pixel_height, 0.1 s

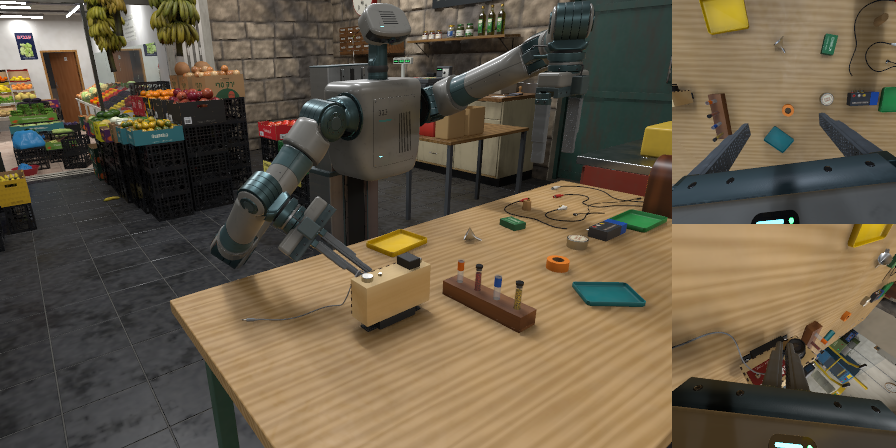R 39 409 830, 77 62 -15, 62 -67 41, 6. L 464 210 979, 0 100 0, 76 0 65, 128. Base. Camera 479, -1 34 94, 100 4 0

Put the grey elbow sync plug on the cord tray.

R356258073509494516494 L552151270500500500500 B500500500
